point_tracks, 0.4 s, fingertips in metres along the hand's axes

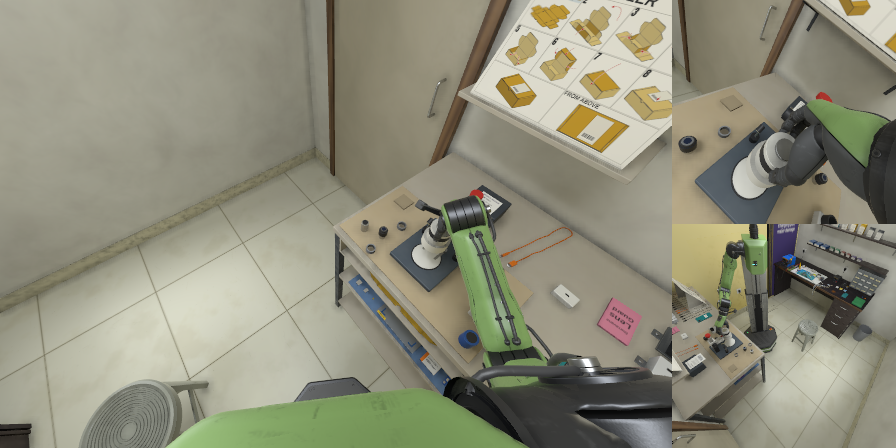R 292 12 741, -4 54 84, 60 -66 45, 51, tips 14 12 124, 25 78 125, 5 78 125, -10 43 55. Base. Camera 801, 0 -58 -82
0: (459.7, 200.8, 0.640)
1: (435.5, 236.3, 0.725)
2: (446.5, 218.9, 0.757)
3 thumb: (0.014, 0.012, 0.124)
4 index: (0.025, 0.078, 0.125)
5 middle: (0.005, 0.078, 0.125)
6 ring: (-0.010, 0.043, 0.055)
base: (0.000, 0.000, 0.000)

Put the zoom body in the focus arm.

0: (460.4, 201.7, 0.643)
1: (436.4, 234.8, 0.731)
2: (445.5, 221.4, 0.757)
3 thumb: (0.018, 0.049, 0.115)
4 index: (0.023, 0.061, 0.122)
5 middle: (0.006, 0.060, 0.119)
6 ring: (-0.010, 0.043, 0.056)
